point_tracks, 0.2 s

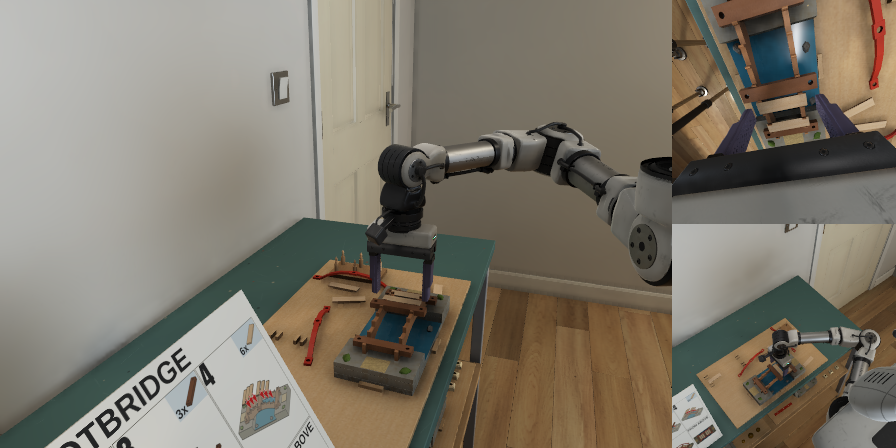R 115 116 914, 2 94 34, -92 -11 37, 80. Base. Camera 529, -3 -94 -35
0: (401.0, 224.8, 0.873)
1: (427.6, 292.7, 0.896)
2: (373.0, 283.8, 0.933)
base: (0.000, 0.000, 0.000)

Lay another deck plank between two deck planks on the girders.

0: (391.9, 218.2, 0.894)
1: (418.1, 284.8, 0.915)
2: (365.1, 276.2, 0.954)
